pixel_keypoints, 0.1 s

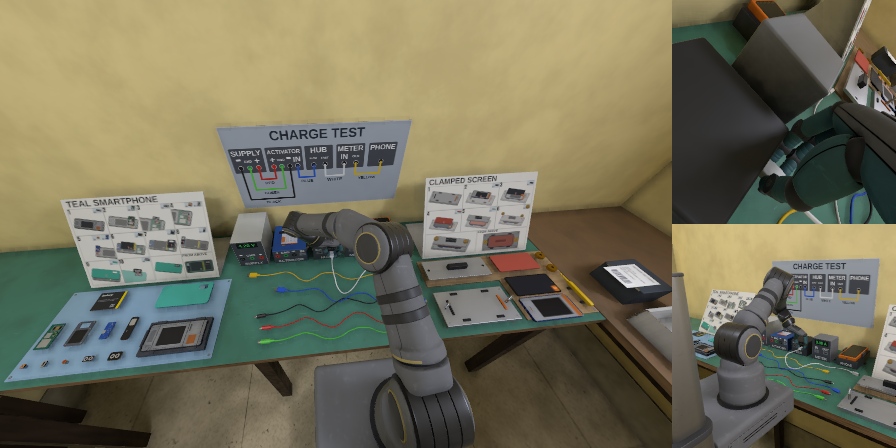R -16 108 809, -1 69 73, 98 -12 13, 10, tips 13 29 104, 20 53 105, 4 51 106. Base. Head -6 44. Camera 690, 0 -72 -69

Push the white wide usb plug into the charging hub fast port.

R494510499492544500498543498t506526488i499491497m501487494 B500500500
